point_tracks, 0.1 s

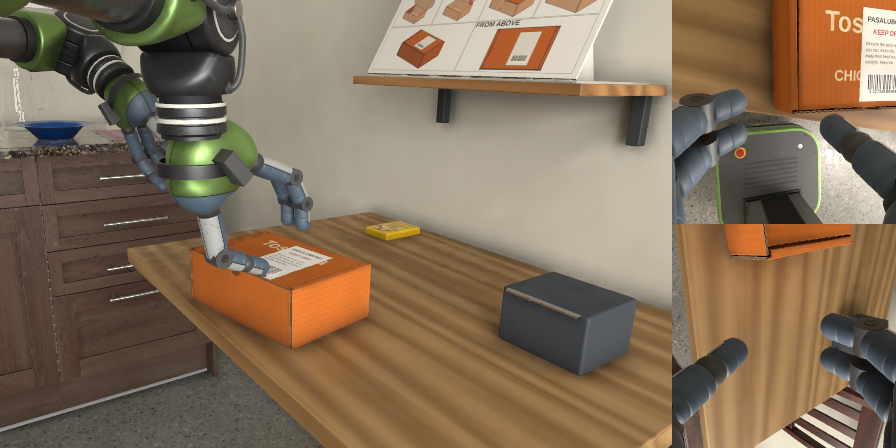R -63 16 583, 44 61 66, 54 -77 35, 45, tips 0 -32 146, 12 31 147, -12 30 147. L -238 -71 826, 43 85 31, 63 -4 -78, 45, tips 0 31 146, 12 -31 147, -12 -31 147. Base. Camera 1135, 3 -97 -26
0: (205.7, 158.9, 0.504)
1: (255.8, 263.0, 0.572)
2: (291.9, 214.3, 0.595)
3: (0.000, -0.032, 0.146)
4: (0.012, 0.031, 0.147)
5: (-0.012, 0.030, 0.147)
10: (128.9, 99.7, 0.789)
11: (182.2, 172.5, 0.800)
12: (164.1, 177.0, 0.851)
13: (0.000, 0.031, 0.146)
14: (0.012, -0.031, 0.147)
15: (-0.012, -0.031, 0.147)
base: (0.000, 0.000, 0.000)

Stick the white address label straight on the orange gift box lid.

done
